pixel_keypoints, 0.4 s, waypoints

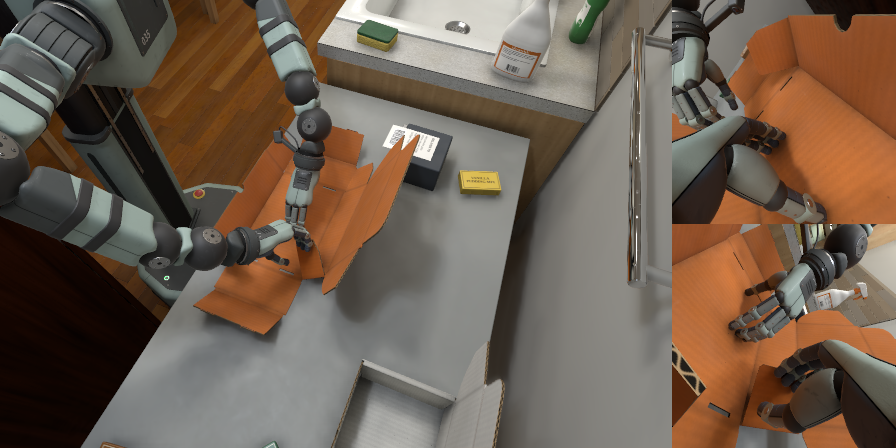R -86 56 808, 40 54 74, 62 -75 21, 31, tips 12 18 104, 18 62 106, 3 61 105, -11 62 102. L -83 -27 918, 0 55 84, 28 -80 52, 80, tips 12 7 104, 18 -85 105, 3 -86 105, -10 -85 103. Base. Camera 773, 0 -54 -84

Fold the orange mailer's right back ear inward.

R406509475432572481451537481t500500500i500500500m500501500r501500500 L458435510468458508456508516t500500500i500501500m499501502r500500500 B500500500
